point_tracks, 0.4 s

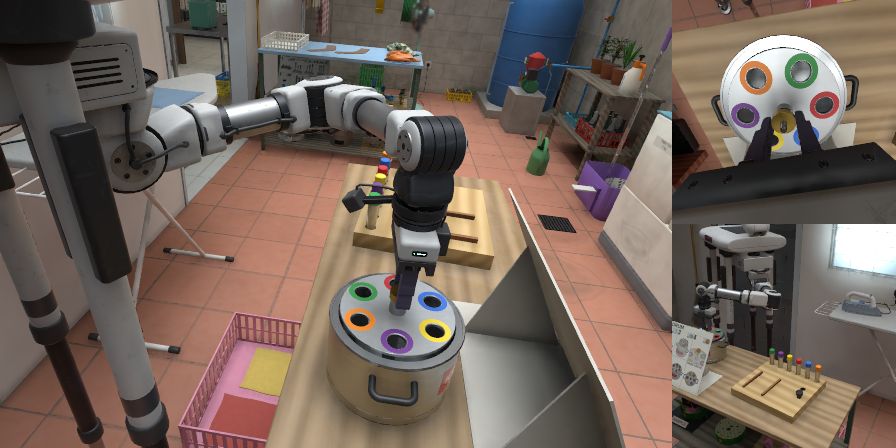R 96 97 611, -7 85 52, 5 -52 85, 31. Base. Camera 570, 7 -85 -52
0: (415.3, 219.4, 0.548)
1: (403.1, 302.3, 0.590)
2: (400.1, 279.2, 0.633)
base: (0.000, 0.000, 0.000)

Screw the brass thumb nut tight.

0: (414.1, 220.6, 0.548)
1: (386.6, 302.1, 0.589)
2: (412.4, 281.2, 0.632)
